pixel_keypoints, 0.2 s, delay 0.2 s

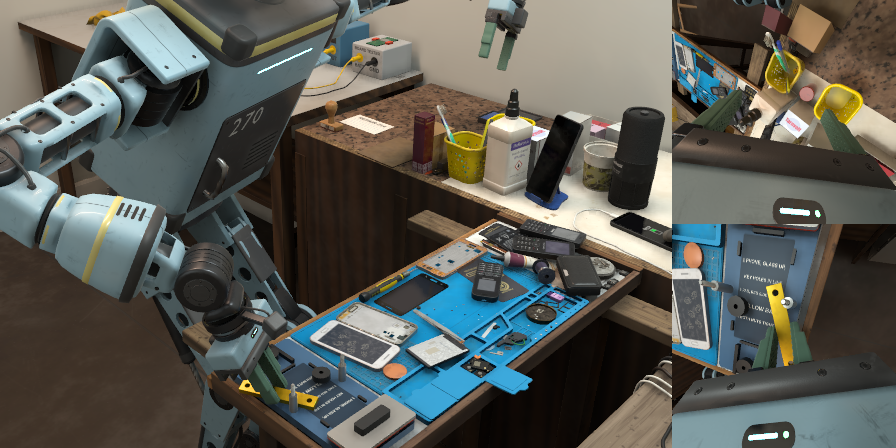R -88 234 1138, 40 79 46, -33 59 -73, 19. L 348 -364 1761, -25 96 8, 50 6 86, 110. Base. Camera 1535, 0 -88 -47

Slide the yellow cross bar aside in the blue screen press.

R387622517427712506416734509 L670173500
